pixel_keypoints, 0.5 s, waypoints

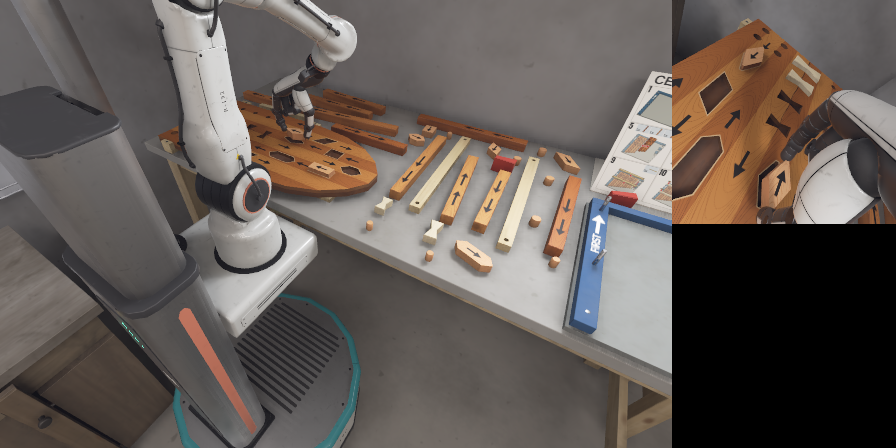R -124 -286 994, 1 72 69, -85 -36 39, 42, tips 21 23 177, 21 108 178, 9 63 89, -15 61 79, -31 59 72. Base. Camera 1409, -1 -73 -69

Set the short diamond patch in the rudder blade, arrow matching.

R452299506462362508450356502t500514499i501485498m500500500r500501500l501499501 B500500500
